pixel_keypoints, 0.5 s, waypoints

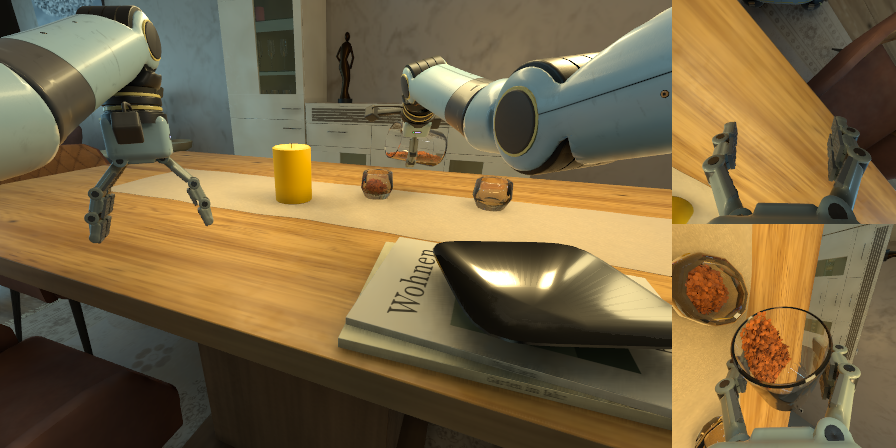R 177 -185 784, 10 27 96, 6 -96 27, 79. L -239 10 439, 4 96 27, -92 14 -36, 104. Camera 232, 0 -93 -37

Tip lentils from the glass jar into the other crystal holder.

R612315470585387469592354469 L304372499
